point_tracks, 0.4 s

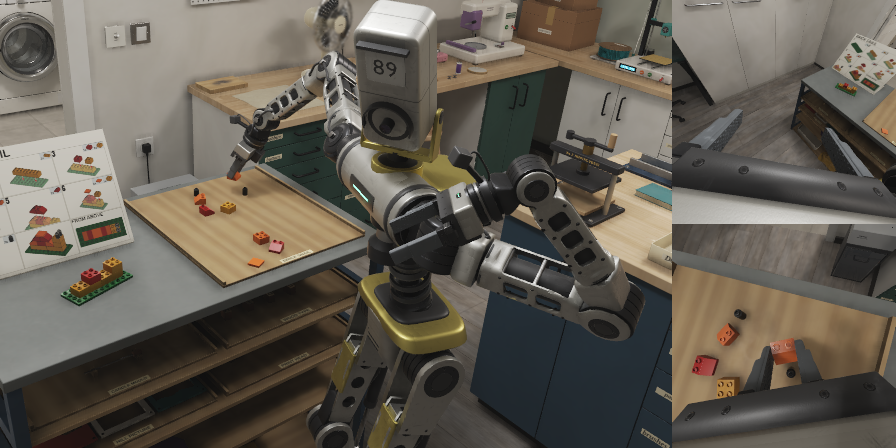R -299 -155 2167, -50 66 55, 35 -43 83, 30. L 94 22 1096, -89 40 22, 7 -35 93, 110. Base. Camera 985, 7 -88 -47
0: (251.5, 141.0, 2.101)
1: (229.5, 173.6, 2.146)
2: (237.5, 167.4, 2.188)
10: (472.9, 205.0, 1.070)
11: (397.7, 222.5, 1.157)
12: (398.8, 255.1, 1.036)
base: (0.000, 0.000, 0.000)

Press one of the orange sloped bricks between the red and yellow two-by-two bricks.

0: (234.1, 150.2, 2.031)
1: (211.4, 184.8, 2.067)
2: (215.1, 178.9, 2.102)
